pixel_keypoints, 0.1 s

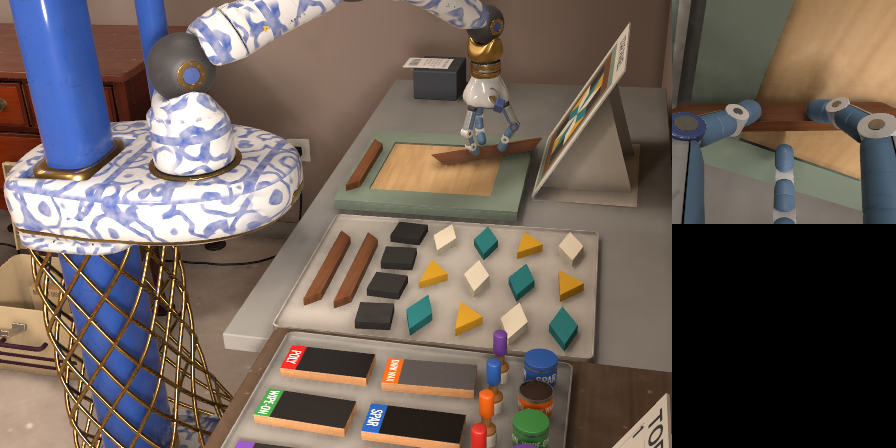R 309 -165 1866, 9 88 46, -93 -10 36, 45, tips 0 -30 146, 26 15 147, -26 16 147. Base. Camera 1594, -7 -88 -46

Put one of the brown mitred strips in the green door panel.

R647291503662376504634373502t500500500i500500500m500500500 B500500500
